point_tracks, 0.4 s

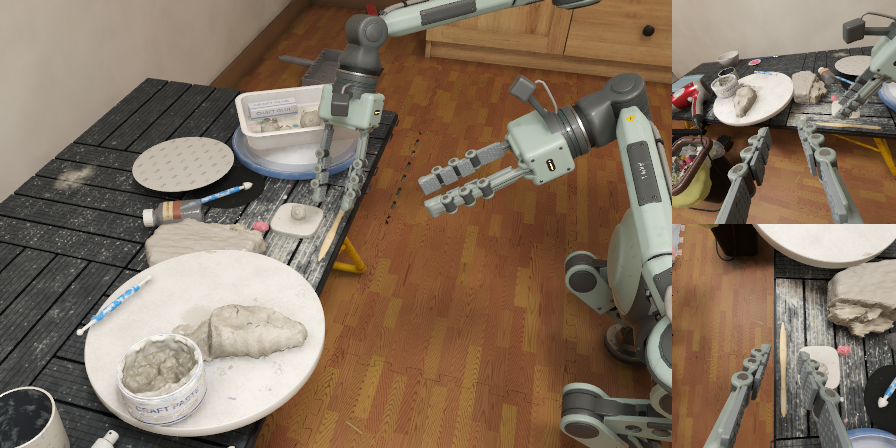R -2 -47 997, -19 94 28, -88 -29 38, 37. L 132 -41 828, -88 41 26, -6 -63 78, 37. Camera 972, -1 -78 -63
0: (348.3, 115.9, 0.963)
1: (349.9, 197.4, 0.987)
2: (317.5, 187.5, 1.008)
10: (526.5, 150.8, 0.797)
11: (433.5, 178.6, 0.850)
12: (441.8, 204.6, 0.805)

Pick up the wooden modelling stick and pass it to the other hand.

0: (345.9, 120.8, 0.963)
1: (347.6, 202.3, 0.986)
2: (314.8, 192.4, 1.006)
10: (526.4, 150.8, 0.797)
11: (433.4, 178.6, 0.850)
12: (441.7, 204.6, 0.805)
